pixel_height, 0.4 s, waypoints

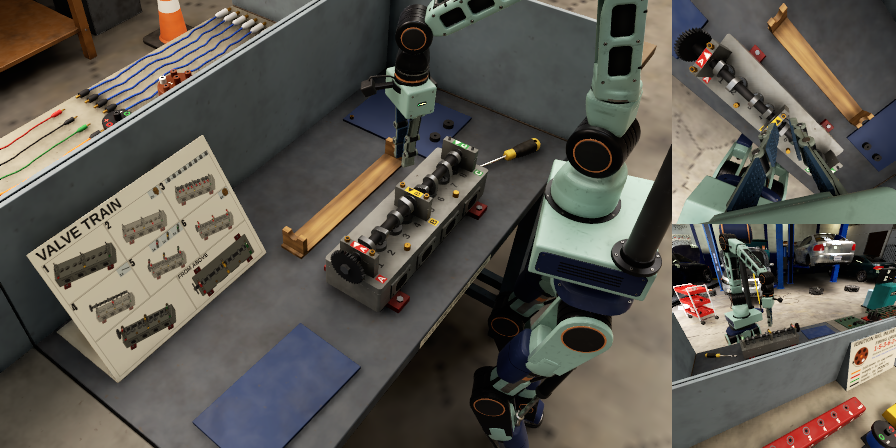R 142 900 1077, 0 100 -1, -39 1 92, 21. Base. Camera 1140, 0 72 70, 100 0 0

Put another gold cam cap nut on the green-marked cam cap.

R405131219500454500500 B500500500
